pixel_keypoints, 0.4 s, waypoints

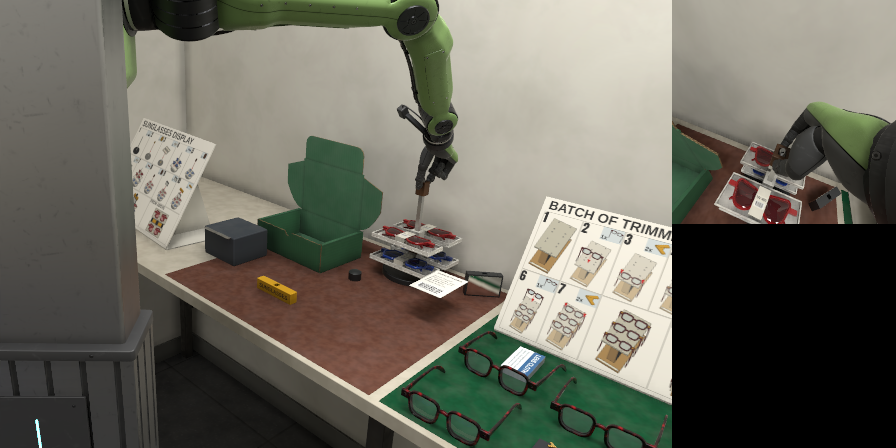R 209 -98 1305, -30 80 51, 67 -21 71, 9, tips 15 29 124, 15 62 125, 7 45 63, -10 42 56. Base. Camera 578, 7 -94 -34

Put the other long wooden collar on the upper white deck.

R604402514582467516586466510t502519494i503482494m500500500r500499500
